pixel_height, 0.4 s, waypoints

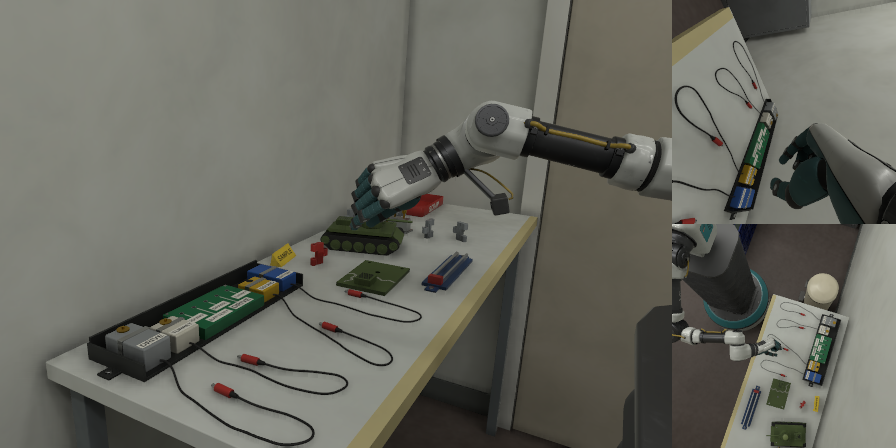R 52 224 802, -53 70 49, -72 -6 -69, 11, tips 15 28 124, 16 65 126, 6 43 74, -10 40 66, -21 39 59. Base. Camera 406, 1 27 96, 100 -3 0

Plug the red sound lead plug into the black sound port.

R338235165517477514501t500500500i500500500m500500500r500500500l500500501
